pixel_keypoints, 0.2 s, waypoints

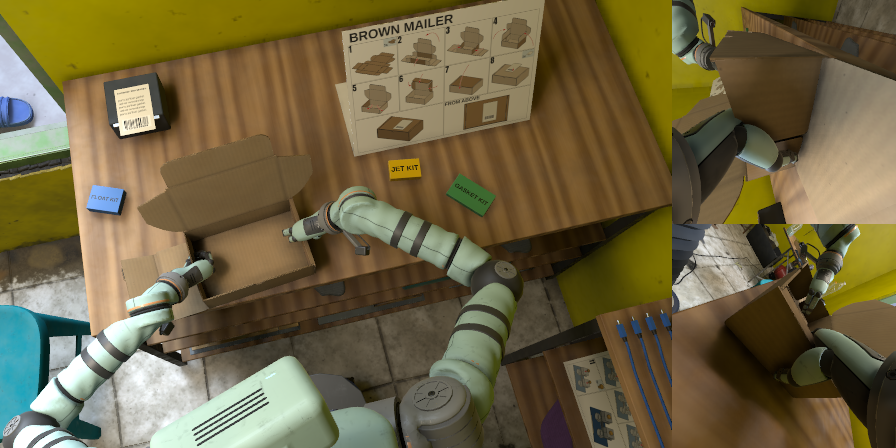R -70 22 1337, -12 9 99, -97 20 -14, 3, tips 9 37 104, 17 52 104, 4 54 103. L -294 72 1319, -25 -36 90, -92 36 -11, 0, tips 10 -28 104, 17 -37 103, 5 -38 104. Base. Camera 1296, 2 -31 -95

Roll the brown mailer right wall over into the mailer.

R470511502470512502463514502t507526486i500488495m500494498 L365589510357551508366546508t506469485i498517490m499508495 B500500500
